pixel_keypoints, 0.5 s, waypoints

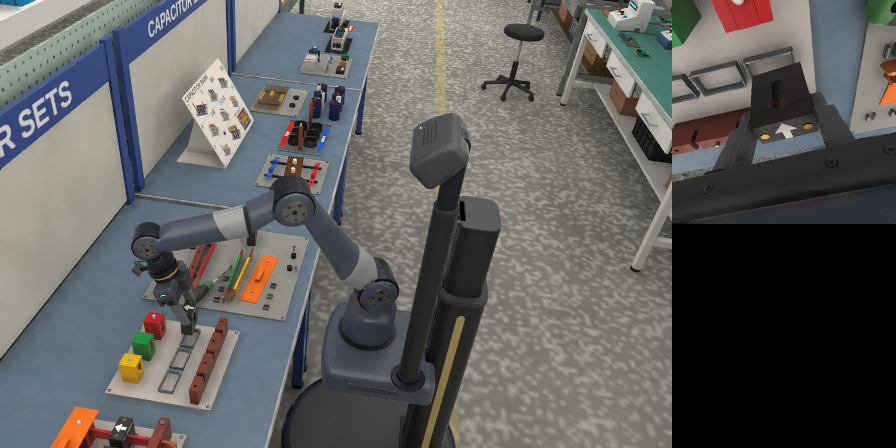R -365 217 1446, 27 80 54, 7 -58 81, 54. Base. Camera 1945, 8 -81 -58

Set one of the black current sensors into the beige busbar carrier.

R328583502346651503356624497 B500500500
